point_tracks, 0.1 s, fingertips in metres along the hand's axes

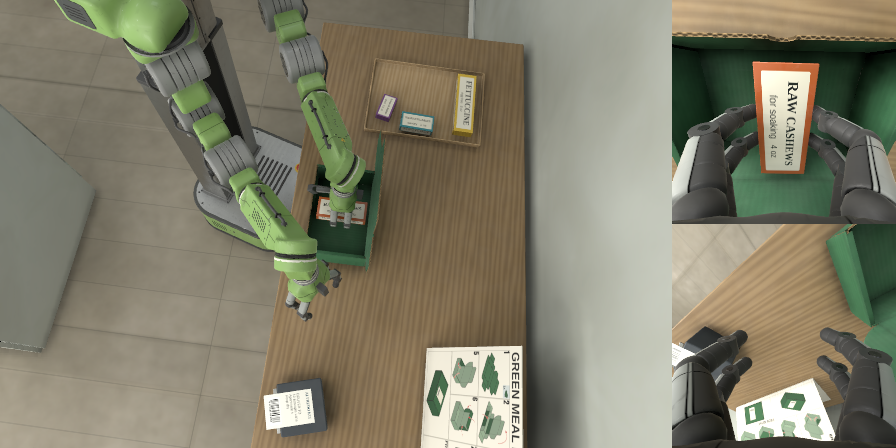R -46 167 1124, 12 44 89, 64 -72 27, 81, tips 18 -48 146, 18 49 147, -18 48 146, -18 -48 147. L 18 -39 1307, -1 33 94, 13 -93 33, 52, tips 19 34 147, 18 -34 147, -18 -34 147, -18 34 147. Base. Camera 2089, 1 -34 -94
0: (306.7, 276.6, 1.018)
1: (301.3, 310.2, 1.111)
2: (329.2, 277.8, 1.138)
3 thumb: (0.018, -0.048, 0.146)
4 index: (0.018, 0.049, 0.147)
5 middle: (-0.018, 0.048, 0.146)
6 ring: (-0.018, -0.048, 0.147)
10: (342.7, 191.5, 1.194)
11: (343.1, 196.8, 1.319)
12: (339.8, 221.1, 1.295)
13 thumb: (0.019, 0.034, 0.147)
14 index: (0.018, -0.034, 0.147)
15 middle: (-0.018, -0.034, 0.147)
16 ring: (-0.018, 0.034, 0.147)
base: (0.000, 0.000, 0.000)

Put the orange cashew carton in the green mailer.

0: (306.7, 276.3, 1.017)
1: (301.3, 310.0, 1.110)
2: (329.2, 277.6, 1.138)
3 thumb: (0.018, -0.048, 0.147)
4 index: (0.018, 0.048, 0.147)
6 ring: (-0.018, -0.049, 0.147)
10: (342.2, 196.4, 1.225)
11: (342.4, 203.6, 1.347)
12: (339.9, 222.5, 1.328)
13 thumb: (0.019, 0.024, 0.145)
14 index: (0.018, -0.020, 0.144)
15 middle: (-0.018, -0.019, 0.144)
16 ring: (-0.018, 0.019, 0.144)
